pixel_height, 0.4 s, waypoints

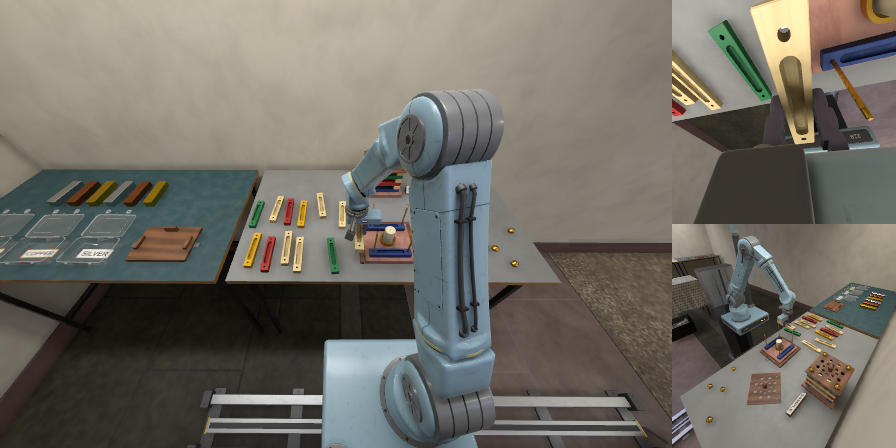R 62 574 477, 0 100 -1, 100 0 -3, 27. Base. Camera 712, 0 75 66, 100 0 0

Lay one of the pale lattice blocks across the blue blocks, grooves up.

R375217180500498500490 B500500500
